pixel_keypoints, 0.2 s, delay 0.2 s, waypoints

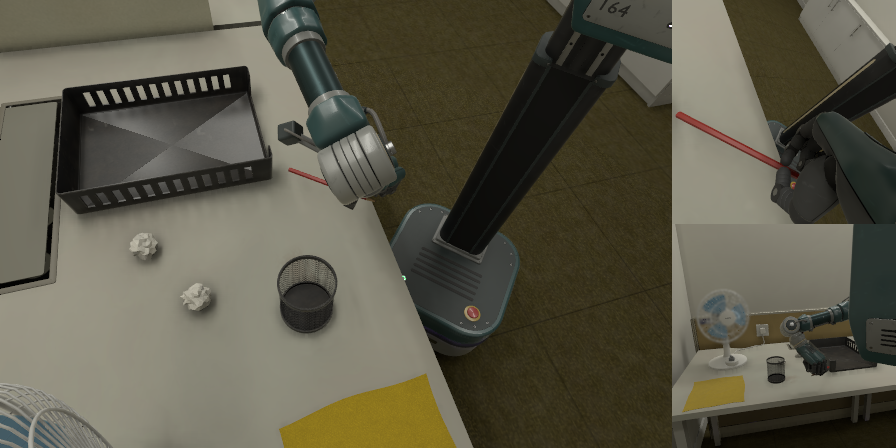R 36 -46 688, -13 52 84, 48 -71 51, 0, tips 18 37 106, 19 54 108, 6 44 67, -10 41 60, -21 39 55. Camera 614, 7 -54 -84

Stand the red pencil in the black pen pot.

R535384496517463497523451497t500502499i500498499m500500499r500500500l500500499
